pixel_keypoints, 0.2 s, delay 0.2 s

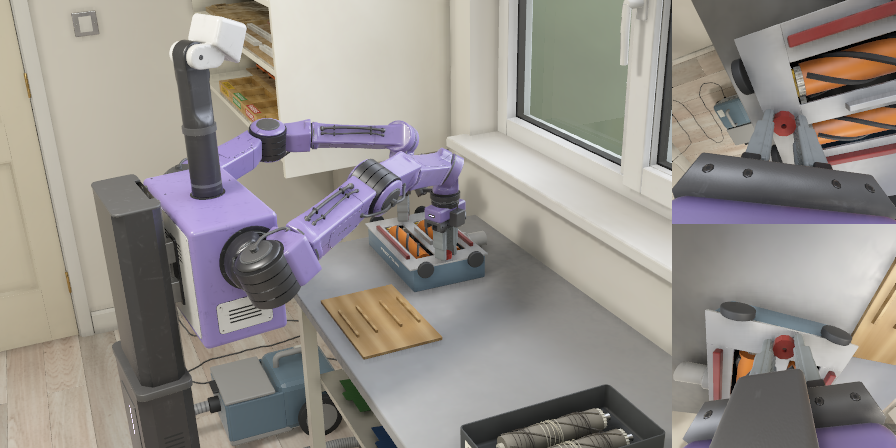R 258 65 2043, 6 92 40, -71 32 -62, 27. L 177 -26 2268, 6 92 40, -14 40 -91, 28. Base. Camera 964, -6 -92 -40

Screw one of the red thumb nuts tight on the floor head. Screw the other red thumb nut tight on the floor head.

R607469500608532505607548494 L565419500571489499560478501 B500500500
